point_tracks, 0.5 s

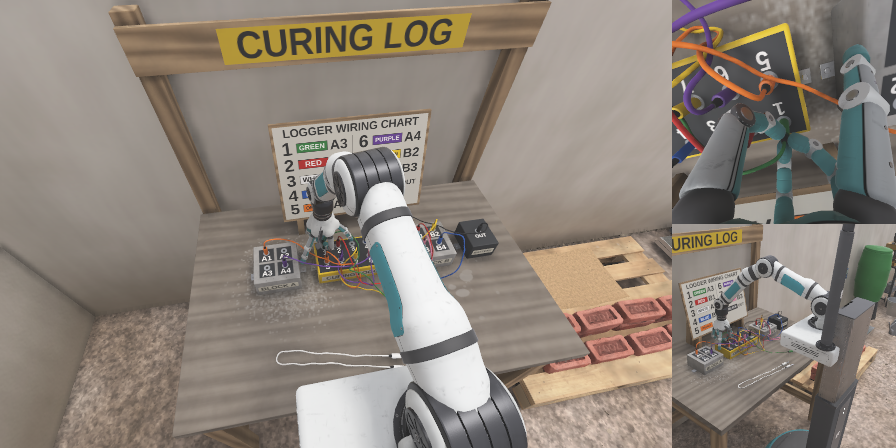R -42 67 1108, 0 64 76, -50 -66 56, 8, tips 0 -11 133, 96 -31 142, 8 10 133, -7 11 133, -90 -30 145. Base. Camera 976, 0 -65 -76
0: (321.8, 219.6, 1.017)
1: (324.9, 245.0, 1.101)
2: (321.0, 239.4, 1.116)
3: (0.000, -0.011, 0.133)
4: (0.096, -0.031, 0.142)
5: (0.008, 0.010, 0.133)
6: (-0.007, 0.011, 0.133)
7: (-0.090, -0.030, 0.145)
base: (0.000, 0.000, 0.000)

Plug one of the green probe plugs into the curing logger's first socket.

0: (321.7, 215.9, 1.002)
1: (325.8, 243.5, 1.082)
2: (319.9, 235.1, 1.105)
3: (0.000, -0.018, 0.132)
4: (0.111, -0.036, 0.131)
5: (0.011, 0.015, 0.133)
6: (-0.011, 0.016, 0.133)
7: (-0.111, -0.036, 0.130)
